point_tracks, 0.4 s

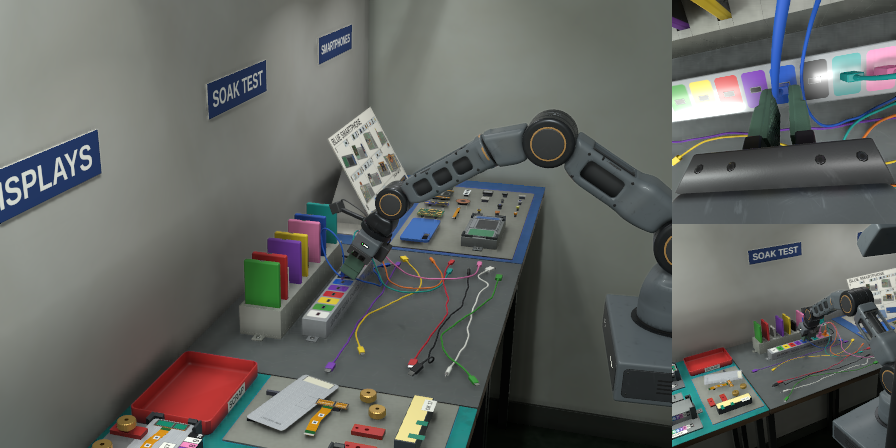R 34 96 1889, -47 77 43, 31 -31 90, 13. Base. Camera 802, 0 -94 -34
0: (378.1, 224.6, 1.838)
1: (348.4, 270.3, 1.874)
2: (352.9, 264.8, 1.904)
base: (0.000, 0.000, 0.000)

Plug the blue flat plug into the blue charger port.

0: (378.0, 228.9, 1.842)
1: (349.3, 273.2, 1.884)
2: (352.0, 269.9, 1.902)
